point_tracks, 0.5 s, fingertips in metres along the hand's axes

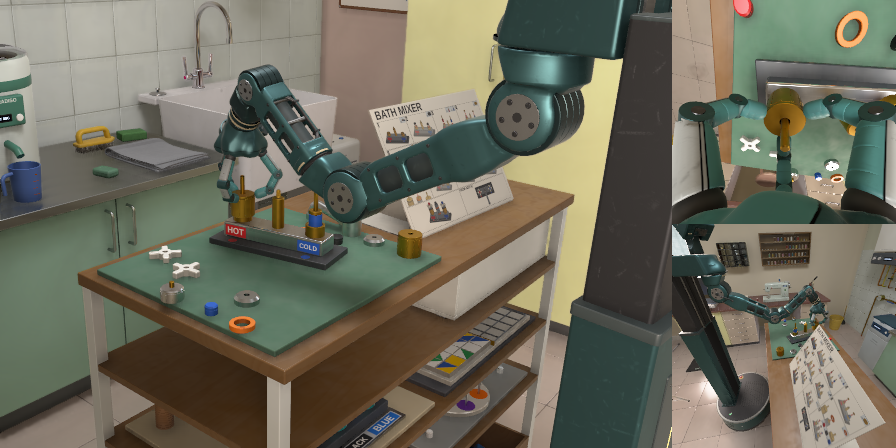R -183 -49 1441, -3 93 36, 60 30 -74, 43, tips 0 -30 137, 28 16 136, -24 14 136. Base. Camera 568, 4 -94 -35
0: (240.0, 137.4, 1.398)
1: (232.7, 193.1, 1.464)
2: (249.3, 202.2, 1.418)
3 thumb: (0.000, -0.030, 0.137)
4 index: (0.028, 0.016, 0.136)
5 middle: (-0.024, 0.014, 0.136)
base: (0.000, 0.000, 0.000)

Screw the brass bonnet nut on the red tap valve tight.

0: (241.0, 137.7, 1.398)
1: (241.0, 194.0, 1.462)
2: (242.0, 201.7, 1.420)
3 thumb: (0.000, -0.016, 0.129)
4 index: (0.007, 0.004, 0.124)
5 middle: (-0.004, 0.002, 0.123)
